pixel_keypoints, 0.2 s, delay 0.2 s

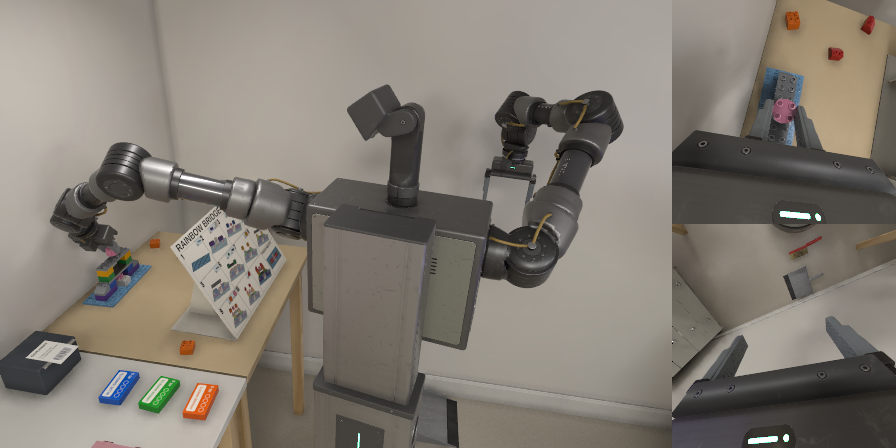R 510 -76 1407, -1 89 45, -93 -17 32, 110. L -673 73 1397, 8 46 88, 99 8 -12, 30. Base. Camera 833, 1 -89 -45

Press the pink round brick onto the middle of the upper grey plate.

R675404500 L254513504279540505272539502
